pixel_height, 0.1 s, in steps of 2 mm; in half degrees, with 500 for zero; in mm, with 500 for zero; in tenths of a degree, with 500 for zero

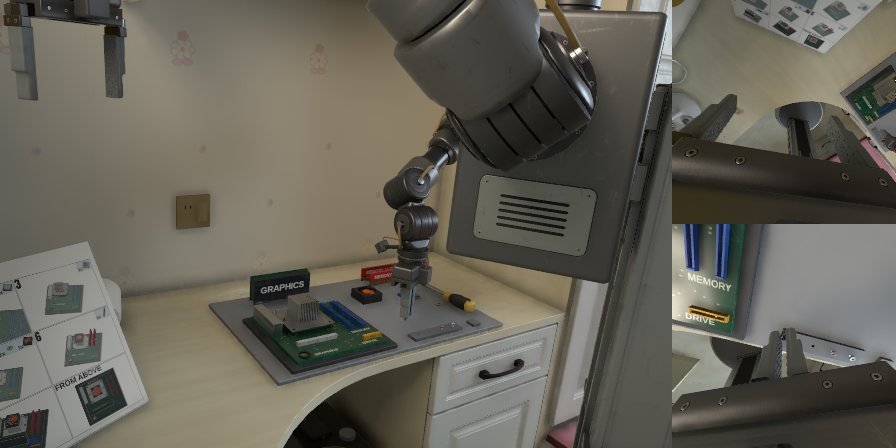R 197 521 1160, 0 100 0, 48 0 88, 8. L -301 45 661, 0 100 0, 41 0 91, 110. Base. Camera 1351, 2 27 96, 100 -7 0

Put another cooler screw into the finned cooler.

R394308417500450500498 L074087653
